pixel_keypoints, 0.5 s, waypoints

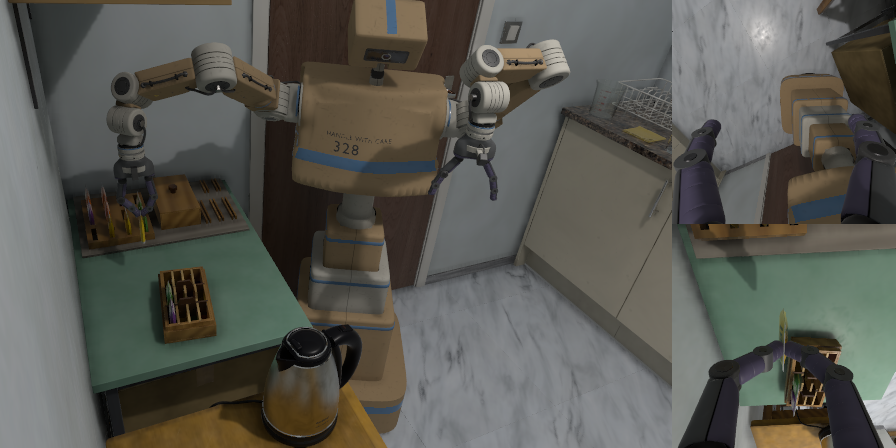R -493 -32 1356, -4 88 47, 93 -13 34, 0, tips 0 -7 145, 0 6 146. L 303 -75 1280, -10 83 54, -99 -9 -5, 126, tips 0 75 146, 0 -74 147. Base. Camera 937, 10 -83 -54

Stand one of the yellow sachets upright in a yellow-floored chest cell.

R322450449325519448333518448t500520488i500469480 L638383500595447500655456500 B500500500
